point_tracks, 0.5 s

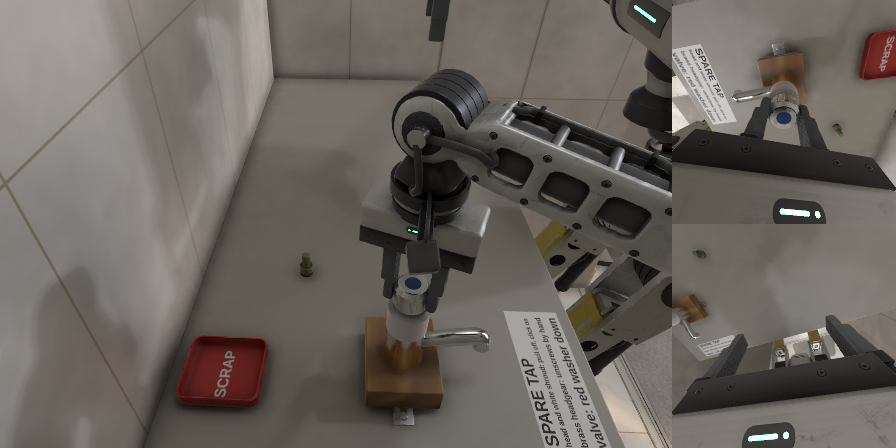R 147 -304 675, 0 76 64, 12 -64 76, 110. L 82 74 497, 0 76 65, -91 -27 31, 37. Base. Camera 526, 0 -76 -64
0: (447.1, -78.4, 0.598)
1: (436.2, 32.1, 0.626)
2: (432.2, 5.8, 0.725)
10: (424.9, 203.9, 0.419)
11: (385.8, 282.8, 0.506)
12: (436.4, 299.4, 0.488)
base: (0.000, 0.000, 0.000)

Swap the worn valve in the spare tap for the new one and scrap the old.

0: (446.0, -78.1, 0.598)
1: (435.3, 32.5, 0.626)
2: (431.4, 6.1, 0.725)
10: (421.2, 220.0, 0.431)
11: (388.7, 295.8, 0.516)
12: (429.3, 309.3, 0.501)
